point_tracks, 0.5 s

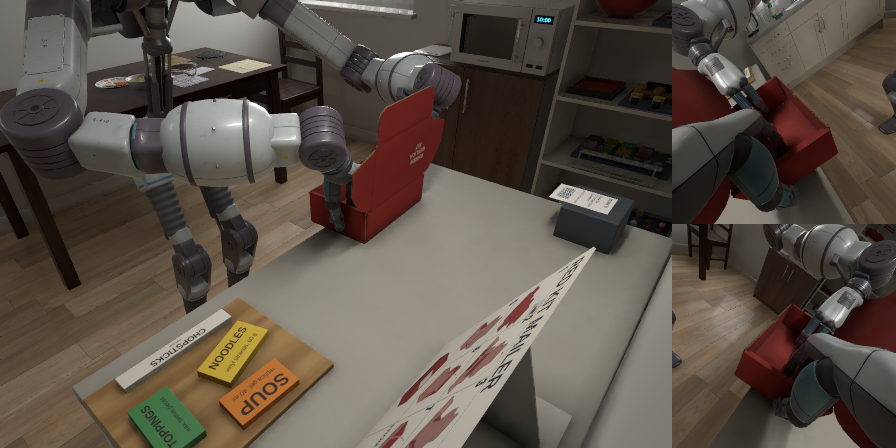R 20 -11 987, -1 85 52, 56 -42 71, 23, tips 22 39 152, 30 83 154, 6 82 153. L 148 -90 1121, 6 80 59, 68 -47 57, 58, tips 21 -21 153, 30 -103 155, 5 -96 155. Base. Camera 565, -2 -84 -54
0: (345.6, 166.8, 0.925)
1: (338.6, 222.2, 0.972)
2: (349.7, 213.8, 1.003)
3: (0.022, 0.039, 0.152)
4: (0.030, 0.083, 0.154)
5: (0.006, 0.082, 0.153)
10: (396.6, 141.5, 1.049)
11: (405.1, 179.5, 1.143)
12: (385.8, 193.1, 1.098)
13: (0.021, -0.021, 0.153)
14: (0.030, -0.103, 0.155)
15: (0.005, -0.096, 0.155)
base: (0.000, 0.000, 0.000)

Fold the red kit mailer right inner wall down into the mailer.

0: (343.9, 165.3, 0.921)
1: (339.7, 218.9, 0.976)
2: (346.1, 214.0, 0.994)
3: (0.023, 0.052, 0.149)
4: (0.030, 0.072, 0.151)
5: (0.006, 0.078, 0.152)
10: (394.0, 148.2, 1.060)
11: (403.6, 184.1, 1.155)
12: (385.7, 198.2, 1.114)
14: (0.030, -0.094, 0.154)
15: (0.006, -0.096, 0.155)
